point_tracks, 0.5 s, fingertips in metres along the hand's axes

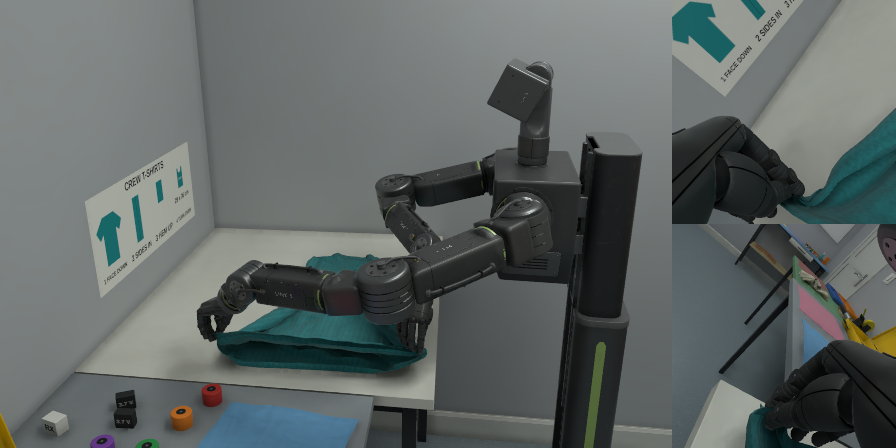R 170 251 1337, -4 98 19, -39 16 -90, 0, tips 13 37 105, 19 45 106, 3 40 106, -11 39 103, -24 40 92. L -252 236 1410, -9 90 42, 78 33 -54, 0, tips 11 -44 101, 18 -39 104, 2 -43 108, -11 -38 102, -23 -40 92. Base. Camera 775, -3 -94 -34
0: (421.5, 289.4, 1.314)
1: (419.2, 344.1, 1.346)
2: (416.5, 347.4, 1.328)
3 thumb: (0.013, 0.037, 0.105)
4 index: (0.019, 0.045, 0.106)
5 middle: (0.003, 0.040, 0.106)
6 ring: (-0.011, 0.039, 0.103)
7 little: (-0.024, 0.040, 0.092)
10: (218.8, 284.5, 1.359)
11: (221.4, 334.3, 1.405)
12: (215.1, 330.5, 1.415)
13 thumb: (0.011, -0.044, 0.101)
14 index: (0.018, -0.039, 0.104)
15 middle: (0.002, -0.043, 0.108)
16 ring: (-0.011, -0.038, 0.102)
17 little: (-0.023, -0.040, 0.092)
base: (0.000, 0.000, 0.000)

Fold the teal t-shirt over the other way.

0: (425.1, 308.5, 1.309)
1: (422.2, 362.8, 1.342)
2: (419.1, 366.3, 1.324)
3 thumb: (0.019, 0.075, 0.083)
4 index: (0.016, 0.024, 0.096)
5 middle: (0.004, 0.029, 0.099)
6 ring: (-0.010, 0.038, 0.102)
7 little: (-0.023, 0.040, 0.092)
10: (215.3, 302.9, 1.358)
11: (217.7, 352.1, 1.403)
12: (211.1, 348.1, 1.414)
13 thumb: (0.018, -0.068, 0.086)
14 index: (0.015, -0.022, 0.095)
15 middle: (0.005, -0.028, 0.100)
16 ring: (-0.011, -0.039, 0.102)
